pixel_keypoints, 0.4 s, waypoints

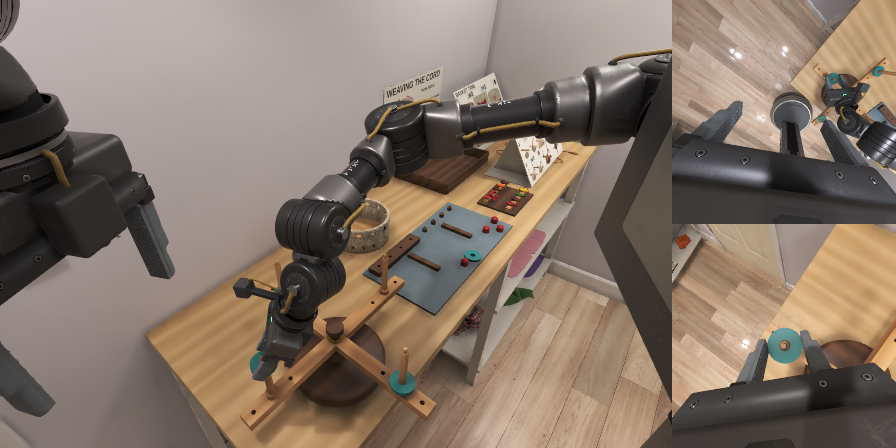R -127 234 633, -46 74 50, -5 -58 82, 45. L -168 69 266, 5 81 58, 28 -57 78, 110. Camera 1552, -5 -81 -58

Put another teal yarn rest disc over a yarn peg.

R455651522426733527430691513 L177417500
